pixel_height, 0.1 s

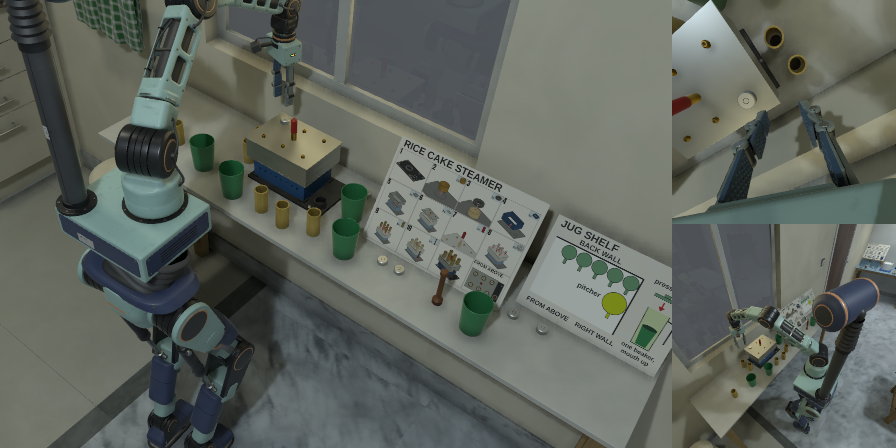R -86 1101 1705, 0 100 -1, -59 0 81, 47. Base. Camera 1308, 4 69 72, 100 -6 0

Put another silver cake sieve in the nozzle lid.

R282093208 B499465499
